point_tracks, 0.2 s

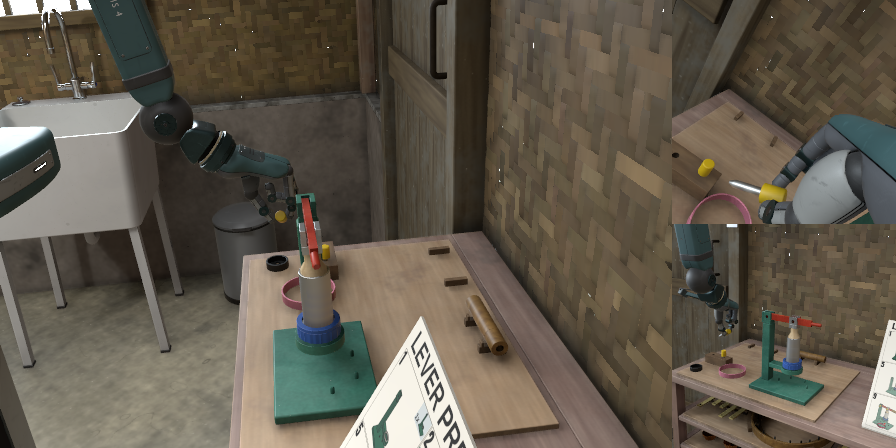R -90 -17 1028, 22 82 53, 97 -23 -4, 5, tips 16 32 124, 16 60 125, 7 45 63. Base. Camera 584, -7 -91 -42
0: (258.9, 147.3, 0.965)
1: (272.1, 214.3, 1.029)
2: (287.2, 210.6, 1.028)
3: (0.016, 0.032, 0.124)
4: (0.016, 0.060, 0.125)
5: (0.007, 0.045, 0.063)
base: (0.000, 0.000, 0.000)

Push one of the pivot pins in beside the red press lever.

0: (256.5, 148.8, 0.948)
1: (270.7, 213.1, 1.020)
2: (282.7, 211.4, 1.017)
3: (0.016, 0.041, 0.121)
4: (0.016, 0.052, 0.123)
5: (0.007, 0.044, 0.063)
